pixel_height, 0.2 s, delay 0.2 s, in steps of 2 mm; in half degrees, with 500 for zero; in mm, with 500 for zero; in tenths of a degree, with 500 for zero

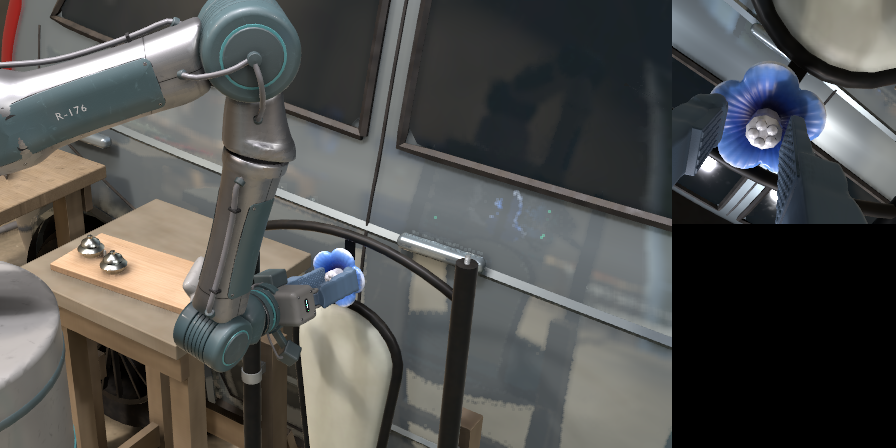R 0 717 1203, 55 16 82, -82 32 48, 41. Base. Camera 1623, 1 46 89, 100 -3 0

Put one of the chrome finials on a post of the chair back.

R302286455488494491500 B500500500
